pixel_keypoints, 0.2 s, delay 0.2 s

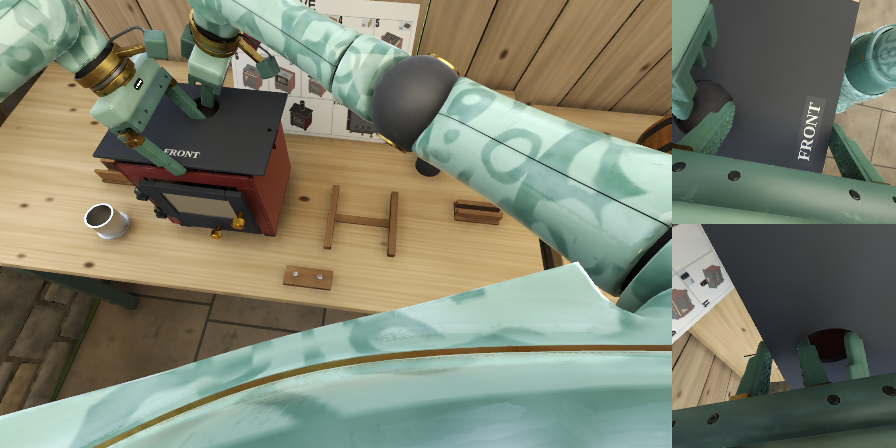R -225 -237 572, -40 27 87, -13 93 -35, 28. L -241 -133 516, 41 47 78, -13 88 -46, 98. Base. Head -14 64. Camera 655, 0 -44 -90

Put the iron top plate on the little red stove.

R381232505377298497374311515 L283295506343421517364344500 B500500500
